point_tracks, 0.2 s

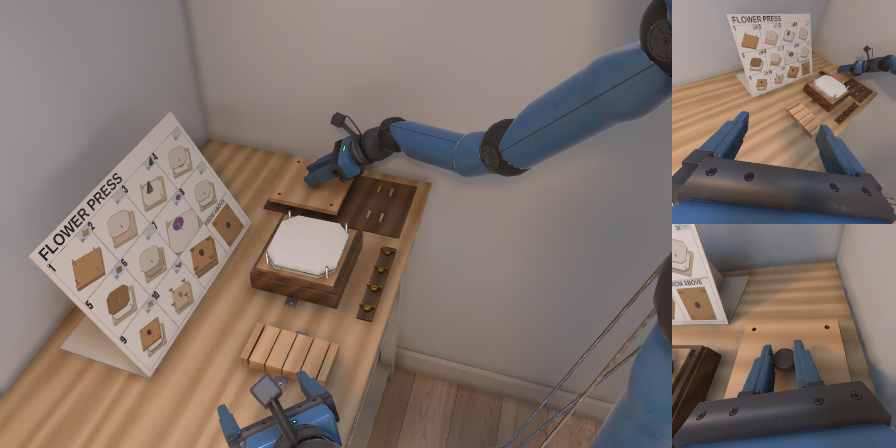R -54 -113 1420, -81 34 48, 13 -69 71, 29. L -85 218 762, -38 -17 91, 89 -32 32, 94. Base. Camera 1757, 0 -72 -69
0: (354.4, 153.1, 1.363)
1: (309.7, 180.7, 1.403)
2: (313.1, 167.3, 1.438)
10: (297.7, 449.4, 0.653)
11: (307.6, 381.9, 0.780)
12: (221.4, 419.6, 0.744)
base: (0.000, 0.000, 0.000)

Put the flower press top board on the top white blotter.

0: (359.7, 141.9, 1.332)
1: (314.1, 168.8, 1.376)
2: (316.7, 158.2, 1.404)
10: (298.3, 450.1, 0.652)
11: (308.1, 382.3, 0.779)
12: (221.9, 420.1, 0.743)
